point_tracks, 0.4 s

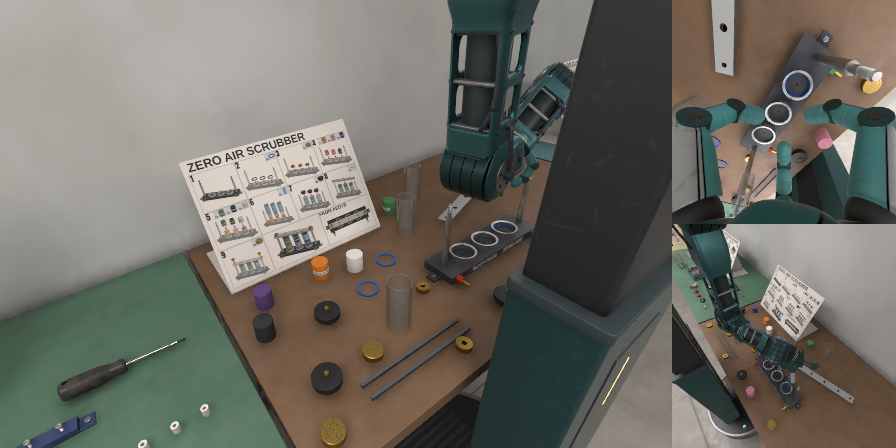R 372 -81 820, 8 84 54, 58 40 -71, 49, tips 0 -32 137, 28 16 137, -29 16 137. Base. Camera 1336, -8 -84 -53
0: (507.4, 136.5, 0.755)
1: (484.9, 182.7, 0.844)
2: (512.2, 192.6, 0.795)
3: (0.000, -0.032, 0.137)
4: (0.028, 0.016, 0.137)
5: (-0.029, 0.016, 0.137)
base: (0.000, 0.000, 0.000)

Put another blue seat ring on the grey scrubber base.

0: (453.0, 124.2, 0.741)
1: (433.4, 173.8, 0.825)
2: (462.5, 180.7, 0.785)
3: (0.000, -0.032, 0.138)
4: (0.029, 0.017, 0.138)
5: (-0.029, 0.017, 0.138)
